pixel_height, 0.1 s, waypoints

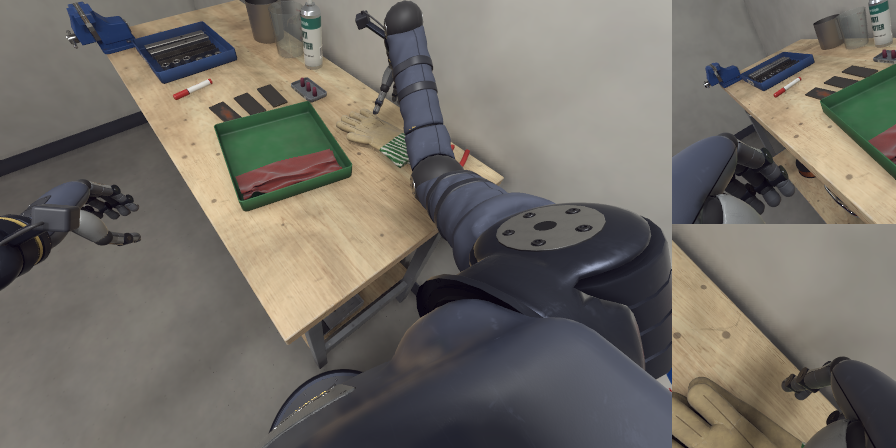R 138 443 692, -21 97 -11, 60 21 77, 96, tips 15 -12 123, 24 104 125, 6 106 126, -10 40 66, -21 39 60. L -326 368 257, 20 92 33, 36 24 -90, 36, tips 15 -21 124, 21 -73 126, 4 -73 125, -13 -73 122, -28 -75 109. Camera 527, 0 82 57, 100 0 0

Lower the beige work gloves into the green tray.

R391111061494501497500t501501501i500502500r500500501l500500500 L128221158500500500501t500500500i500499500m500499500r500500500
